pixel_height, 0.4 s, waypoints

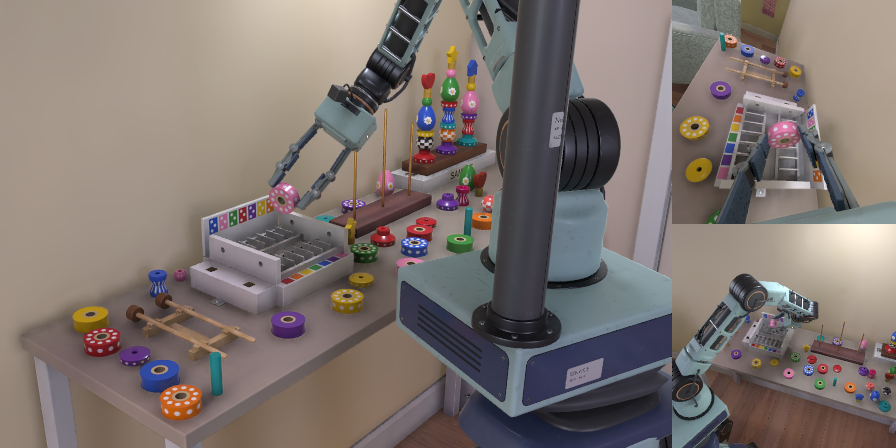R -72 434 1295, -61 71 -35, -79 -49 37, 51. Base. Camera 591, 0 36 93, 100 -1 0

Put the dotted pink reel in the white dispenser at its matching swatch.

R259193152457515486495 B500500500
